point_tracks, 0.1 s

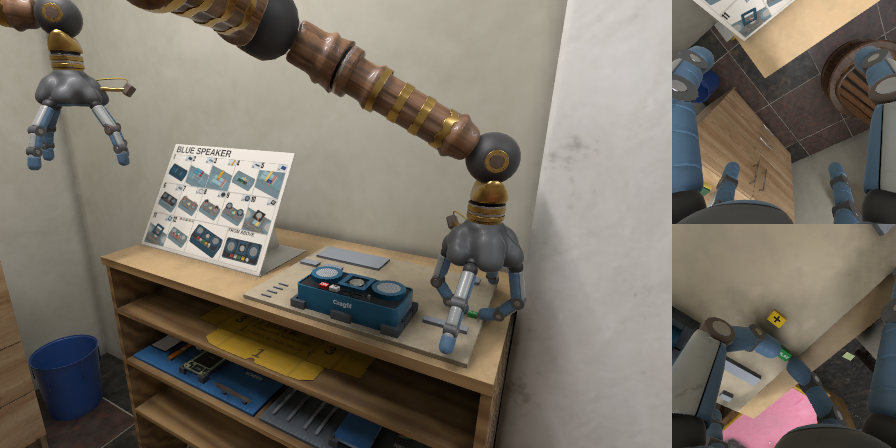R 248 165 696, 0 96 30, 82 17 -54, 17, tips 0 -18 163, 144 0 159, 0 18 163, -145 0 157. L -568 -154 867, -1 96 29, 95 10 -29, 195, tips 0 110 179, 110 0 179, 0 -110 179, -110 0 179. Camera 373, 1 -96 -29
0: (479.7, 252.1, 0.660)
1: (461.8, 310.8, 0.706)
2: (482.5, 316.9, 0.686)
3: (0.000, -0.018, 0.163)
4: (0.144, 0.000, 0.159)
5: (0.000, 0.018, 0.163)
6: (-0.145, 0.000, 0.157)
10: (73.2, 99.0, 0.832)
11: (121.2, 157.1, 0.836)
12: (48.0, 152.8, 0.897)
13: (0.000, 0.110, 0.179)
14: (0.110, 0.000, 0.179)
15: (0.000, -0.110, 0.179)
16: (-0.110, 0.000, 0.179)

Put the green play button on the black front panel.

0: (479.0, 251.6, 0.661)
1: (461.0, 310.3, 0.706)
2: (481.9, 316.4, 0.686)
3: (0.000, -0.019, 0.163)
4: (0.146, 0.000, 0.157)
6: (-0.145, 0.000, 0.158)
10: (73.3, 99.0, 0.832)
11: (121.2, 157.1, 0.836)
12: (48.0, 152.8, 0.897)
